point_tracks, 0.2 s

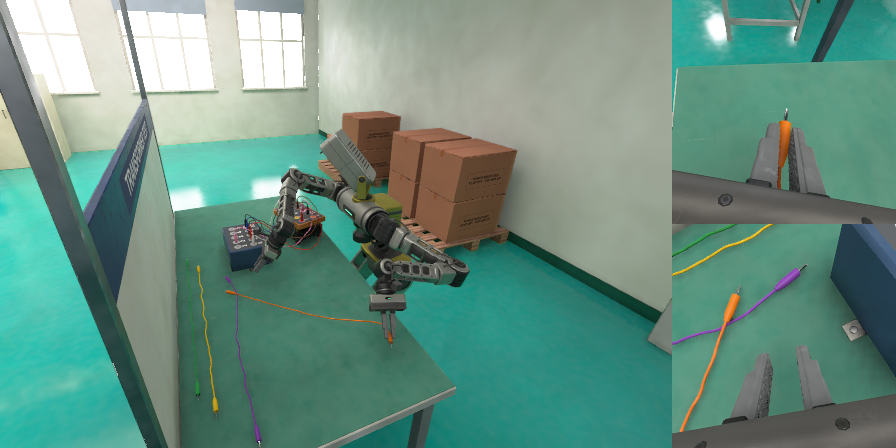R -322 176 1371, -59 76 28, -16 -44 88, 24. L 165 340 1030, 3 92 -38, -100 1 -5, 10. Base. Camera 858, 2 -89 -46
0: (272.1, 244.2, 1.338)
1: (256.1, 269.1, 1.351)
2: (256.6, 263.0, 1.390)
10: (385.4, 294.4, 1.076)
11: (383.8, 333.8, 1.029)
12: (393.6, 333.5, 1.030)
base: (0.000, 0.000, 0.000)

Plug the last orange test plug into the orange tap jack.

0: (272.9, 248.8, 1.349)
1: (256.7, 273.4, 1.361)
2: (256.9, 267.2, 1.400)
10: (392.1, 295.5, 1.070)
11: (393.3, 335.1, 1.022)
12: (399.8, 334.8, 1.024)
